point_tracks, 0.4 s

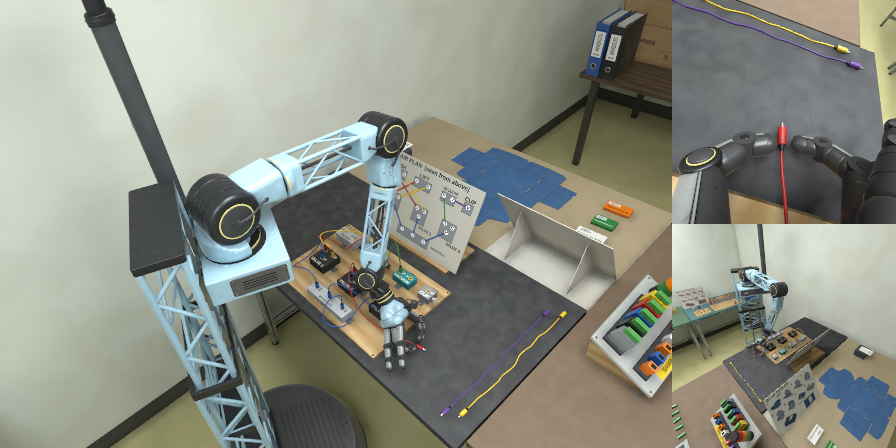R 266 393 1604, 57 82 8, -59 47 -65, 16, tips 0 -21 158, 30 125 157, 0 18 160, -30 125 157. Camera 1393, -11 -75 -66
0: (396.1, 313.9, 1.594)
1: (419.3, 340.0, 1.615)
2: (414.0, 347.0, 1.592)
3: (0.000, -0.021, 0.158)
4: (0.030, 0.125, 0.157)
5: (0.000, 0.018, 0.160)
6: (-0.030, 0.125, 0.157)

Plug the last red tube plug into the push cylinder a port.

0: (396.7, 316.3, 1.598)
1: (419.8, 342.2, 1.620)
2: (414.4, 349.4, 1.595)
5: (0.000, 0.019, 0.160)
